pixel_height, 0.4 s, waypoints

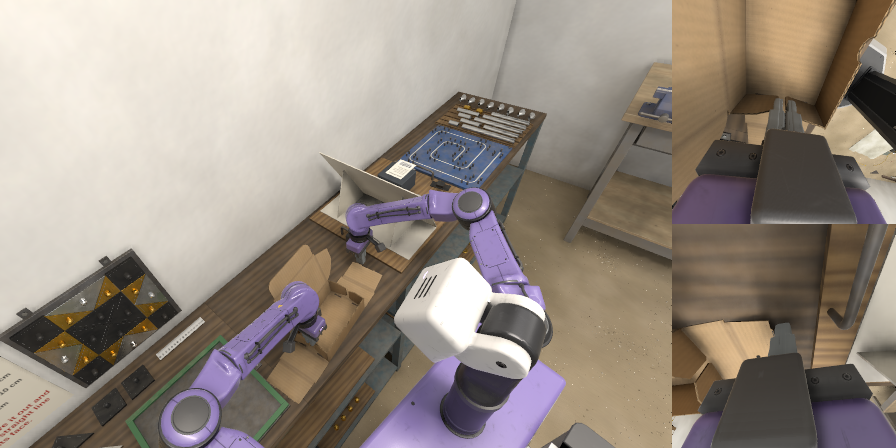R 3 951 739, -1 100 0, 55 0 83, 0. L -150 915 437, 0 100 1, 83 1 -55, 6. Base. Camera 976, -6 72 69, 100 9 0

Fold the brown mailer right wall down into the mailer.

R359258022500500500501 L310340046499500500504 B500500500
